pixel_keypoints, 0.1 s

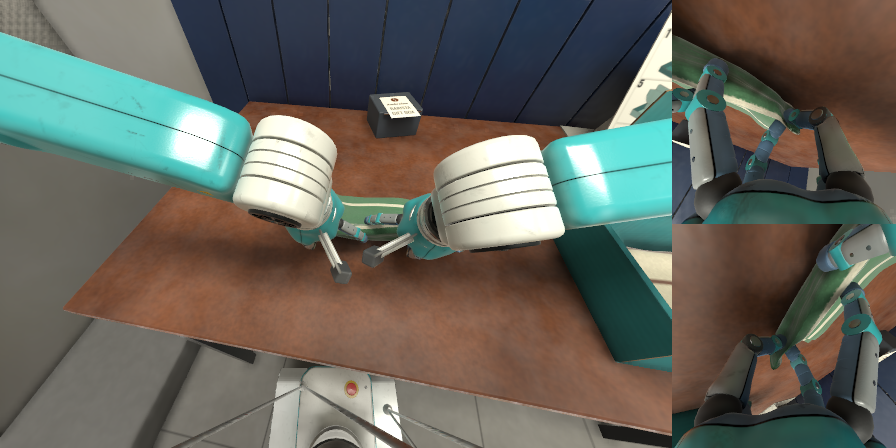R 129 17 375, 7 16 98, 31 -94 13, 0, tips 0 -5 121, 76 0 122, 0 8 122, -75 0 122. L -26 2 389, 6 18 98, -32 94 -16, 0, tips 0 8 121, 76 0 122, 0 -6 119, -75 0 122. Base. Head 0 52. Camera 352, 0 -61 -79

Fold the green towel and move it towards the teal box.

R603517473573543477576526480t500513492i500500500m500479486r500500500 L469496473480527478483514478t500489493i500500500m500514491r500500500 B500500500
